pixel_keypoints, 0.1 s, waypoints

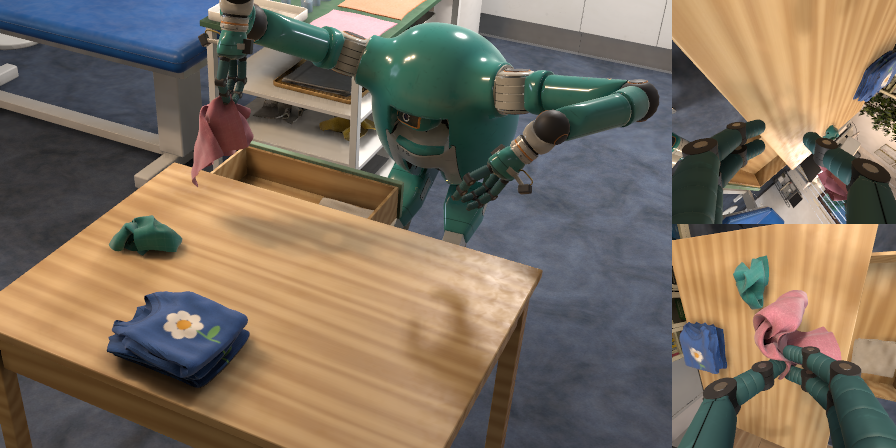R -236 -275 2061, -12 96 27, 35 -21 91, 0, tips 0 -6 143, 12 7 145, -12 6 145. L 276 -56 2020, -72 61 34, -55 -20 -81, 39, tips 0 29 145, 12 -27 147, -12 -27 147. Base. Camera 1978, 2 -84 -55

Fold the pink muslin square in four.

R399220491392303493396301493t500509496i500491496m500491496 L670411499619456497630464501t500500500i500499500m500499500 B500500500
